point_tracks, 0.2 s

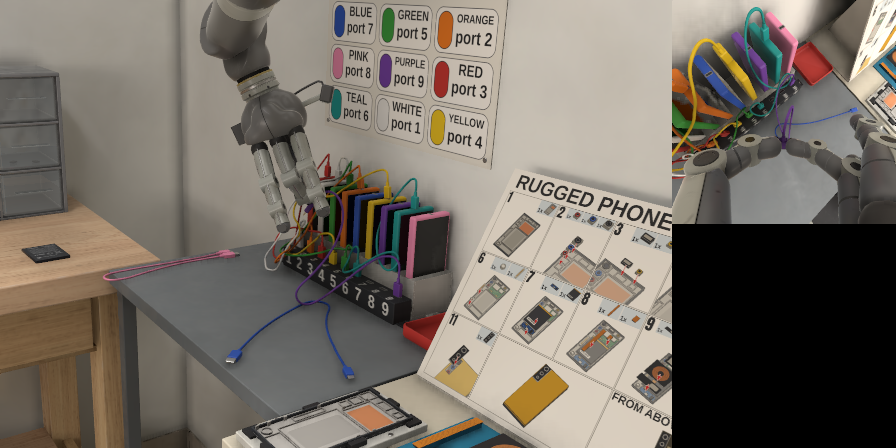R -39 -37 1165, 41 90 15, -12 21 -97, 4, tips 0 -15 158, 30 95 177, 0 12 160, -30 100 174. Base. Camera 473, 4 -96 -29
0: (276.9, 127.4, 1.148)
1: (311.1, 197.7, 1.177)
2: (308.7, 200.6, 1.154)
3: (0.000, -0.015, 0.158)
4: (0.030, 0.095, 0.177)
5: (0.000, 0.012, 0.160)
6: (-0.030, 0.100, 0.174)
base: (0.000, 0.000, 0.000)

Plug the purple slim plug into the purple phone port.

0: (275.0, 125.9, 1.137)
1: (316.1, 192.3, 1.172)
2: (315.7, 194.9, 1.152)
3: (0.000, -0.003, 0.151)
4: (0.030, 0.095, 0.176)
5: (0.000, -0.006, 0.149)
6: (-0.030, 0.100, 0.175)
